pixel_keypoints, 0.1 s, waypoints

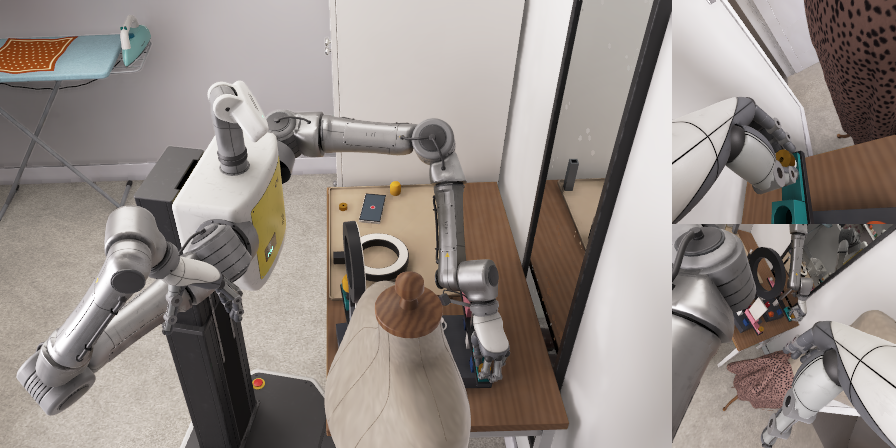R -247 169 1263, -5 88 48, 88 -19 43, 104, tips 9 -10 133, 25 112 135, 7 113 135, -11 113 131. L 350 346 1662, 1 75 66, -30 -62 72, 21, tips 15 -30 134, 26 -63 136, 7 -71 135, -11 -44 64. Base. Camera 1515, -4 -76 -65

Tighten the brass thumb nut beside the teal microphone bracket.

R362552501332648501397624501t500500500i500500500m500500500r500500500 L652665500641706498649721502t500499500i500500500m500499500r500500501 B500500500
